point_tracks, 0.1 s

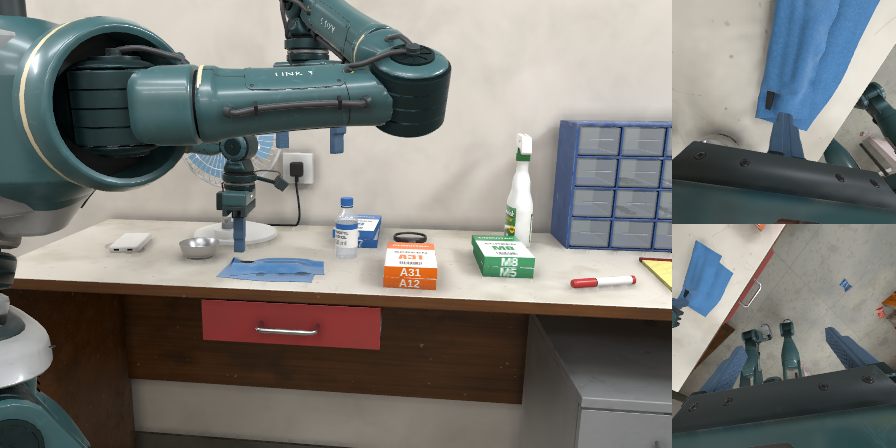R -42 -125 900, 0 98 22, 72 15 -67, 110. L -201 46 1218, -3 98 21, -4 21 -98, 0. Base. Camera 469, 1 -98 -22
0: (307.0, 61.1, 0.874)
1: (279.6, 139.5, 0.944)
2: (338.2, 144.6, 0.856)
10: (238.6, 188.1, 1.192)
11: (237.7, 246.3, 1.208)
12: (239.7, 243.9, 1.227)
base: (0.000, 0.000, 0.000)

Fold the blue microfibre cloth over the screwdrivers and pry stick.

0: (307.1, 61.2, 0.874)
1: (279.6, 139.6, 0.944)
2: (338.3, 144.7, 0.856)
10: (254.1, 189.2, 1.183)
11: (253.8, 247.9, 1.199)
12: (255.6, 245.4, 1.218)
